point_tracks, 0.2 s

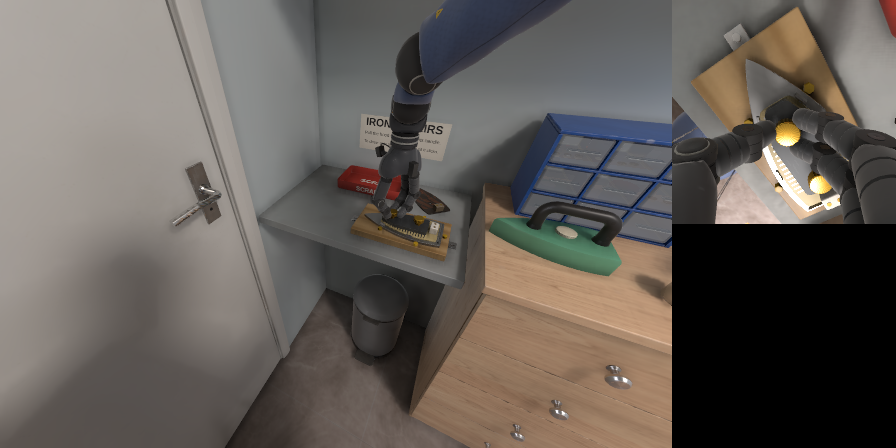R 153 -37 656, 0 79 61, 87 -30 38, 13, tips 0 -18 176, 15 17 178, -15 17 177. Base. Camera 1301, 0 -79 -62
0: (398.5, 168.2, 0.583)
1: (386.7, 211.1, 0.650)
2: (396.2, 207.8, 0.662)
3: (0.000, -0.018, 0.176)
4: (0.015, 0.017, 0.178)
5: (-0.015, 0.017, 0.177)
base: (0.000, 0.000, 0.000)

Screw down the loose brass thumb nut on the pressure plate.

0: (397.9, 167.6, 0.584)
1: (387.6, 209.0, 0.657)
2: (394.9, 208.7, 0.657)
3: (0.000, 0.006, 0.164)
4: (0.015, -0.001, 0.170)
5: (-0.015, -0.003, 0.169)
